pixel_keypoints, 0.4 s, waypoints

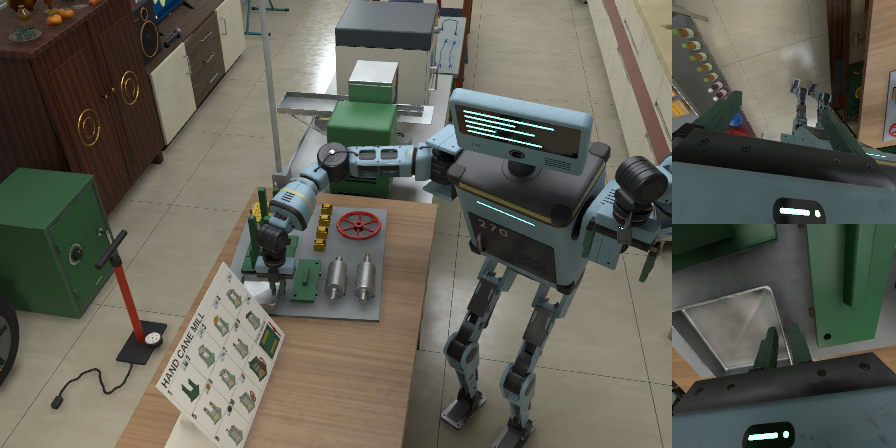R -176 205 1943, 3 78 62, 99 4 -11, 18. L 580 81 1320, 3 79 62, -76 -38 53, 110. Base. Camera 1390, -3 -79 -62

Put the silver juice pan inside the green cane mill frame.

R438554500439598499445599500 B500500500
